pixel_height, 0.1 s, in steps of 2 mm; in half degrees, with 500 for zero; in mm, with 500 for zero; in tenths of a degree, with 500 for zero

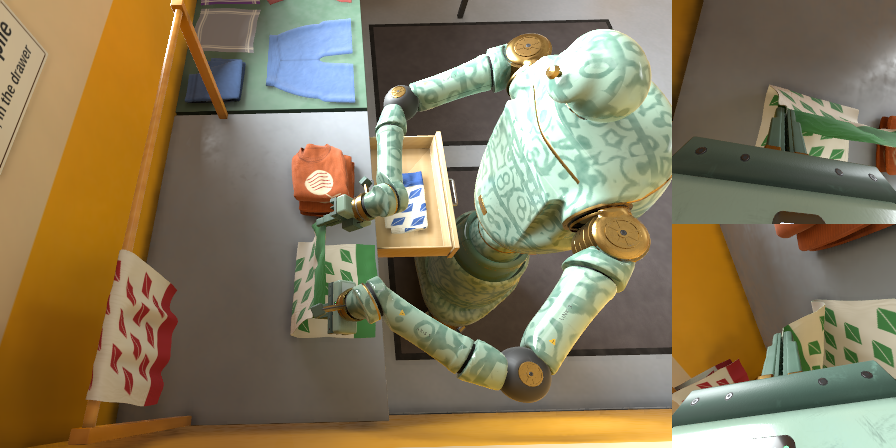R -44 924 422, -78 63 -1, 63 78 1, 2. L -46 920 184, -55 84 4, 1 -4 100, 2. Base. Camera 1896, -1 91 41, 100 1 0

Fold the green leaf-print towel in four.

R329225478500500497498 L327314480500500496501 B500500500
